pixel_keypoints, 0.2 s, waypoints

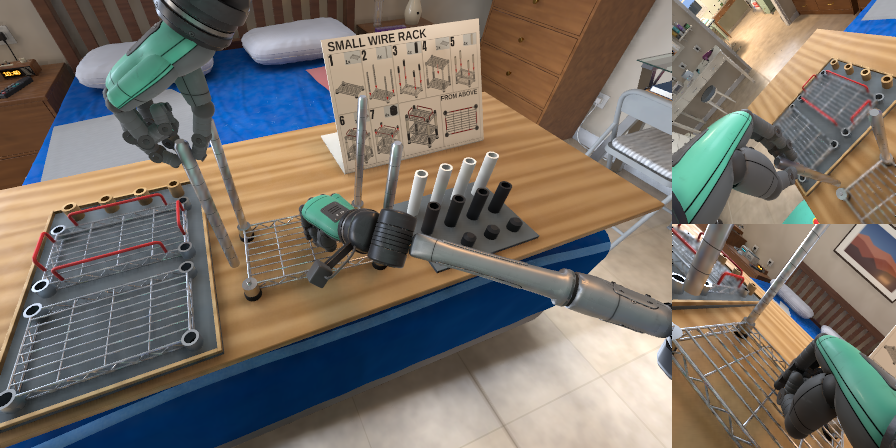R -47 24 595, -24 41 88, -60 -78 20, 0, tips 21 44 80, 17 51 125, 6 44 74, -10 40 66, -22 38 60. L -170 -84 355, 0 69 73, 100 -7 6, 8, tips 15 -34 124, 24 -54 125, 6 -60 125, -10 -42 58, -22 -41 53. Base. Head 6 39. Camera 684, -1 -68 -73

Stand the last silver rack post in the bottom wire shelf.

R488484525479531519473520520t500500500i500499499m500500500r500500500l500500500 L323241529375409519358410521t500495499i500501500m500504498r500500500l501500501 B500500500
